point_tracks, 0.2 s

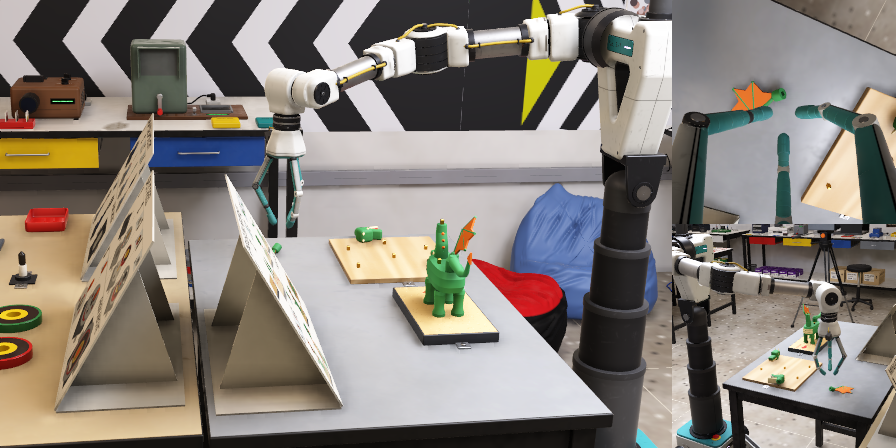R -113 -9 2167, -4 96 27, 100 3 2, 31, tips 0 -22 199, 19 11 200, -20 11 199. Base. Camera 709, 3 -96 -29
0: (284.5, 165.5, 2.135)
1: (271.4, 218.7, 2.167)
2: (294.9, 219.5, 2.168)
3: (0.000, -0.022, 0.199)
4: (0.019, 0.011, 0.200)
5: (-0.020, 0.011, 0.199)
base: (0.000, 0.000, 0.000)

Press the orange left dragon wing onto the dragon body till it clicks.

0: (278.5, 169.6, 2.149)
1: (266.2, 222.0, 2.185)
2: (289.7, 222.8, 2.184)
4: (0.019, 0.012, 0.200)
5: (-0.019, 0.010, 0.199)
